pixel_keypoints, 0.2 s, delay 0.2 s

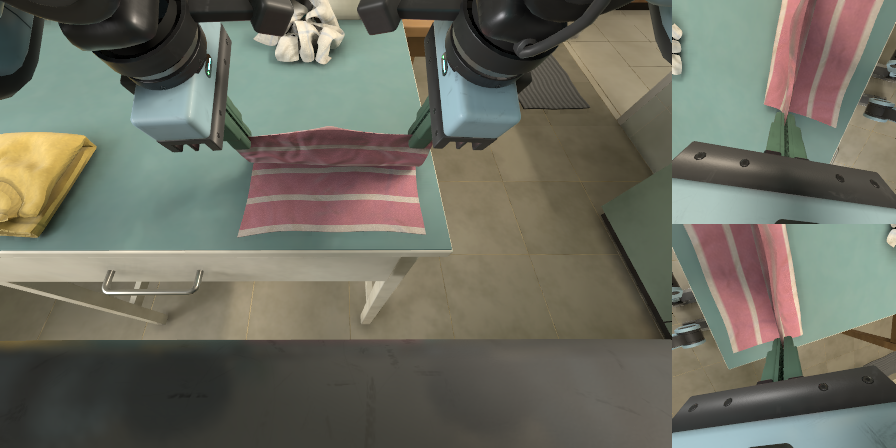R 99 -105 322, -10 20 98, -1 -98 20, 3. L -114 -103 321, 10 19 98, 0 98 -19, 2. Base. Head 0 62. Camera 1130, 0 -47 -88

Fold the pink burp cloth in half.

R642334530581430523580398521 L335338528404427524405406518 B500500500
